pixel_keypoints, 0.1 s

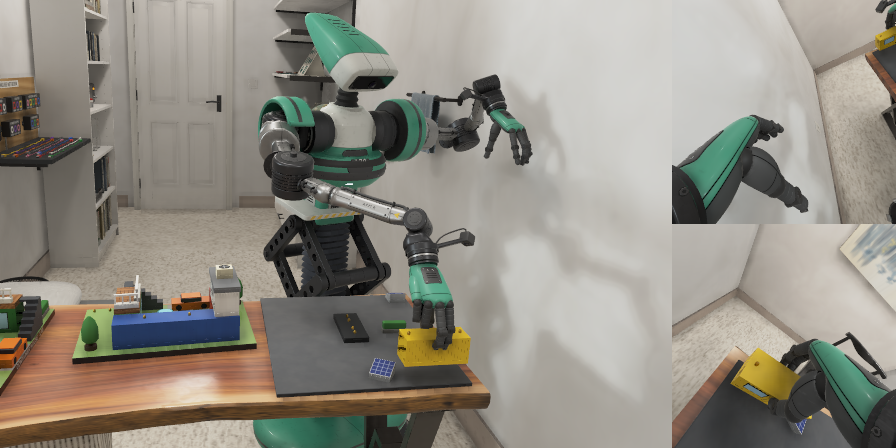R 191 216 1116, -4 96 26, 19 26 -95, 46, tips 15 16 124, 23 77 125, 6 77 125, -9 40 59, -21 40 54. L 474 -189 1645, -5 97 25, -56 -23 80, 96, tips 15 12 123, 21 -106 124, 4 -106 125, -13 -107 122, -28 -104 102. Base. Camera 1336, 5 -97 -25

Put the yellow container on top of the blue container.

R585558499575637493583655506t501520496i499489498m500490497r499501498l500501499 L670336500 B500500500
